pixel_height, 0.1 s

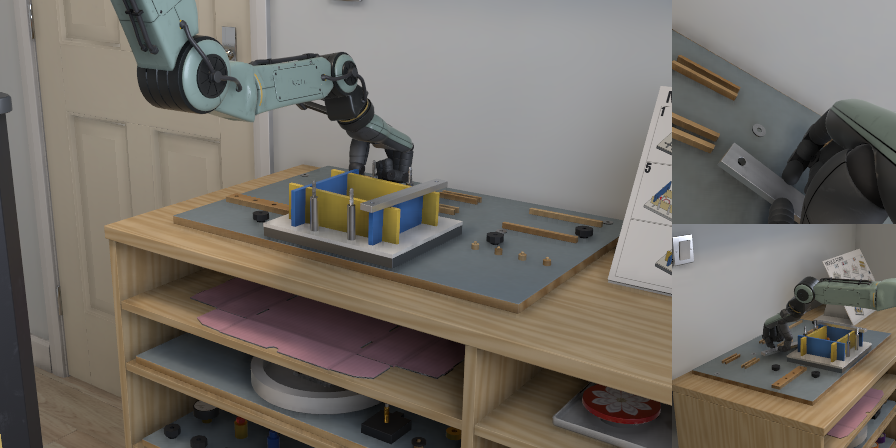R 75 464 1610, 0 100 0, 77 0 63, 6, tips 22 37 128, 24 73 130, 8 52 82, -13 48 73. Base. Camera 495, 0 31 95, 100 0 0

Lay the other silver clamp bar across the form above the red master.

R378170077500503500494t501513495i502487494m500500496r500501497 B500500500
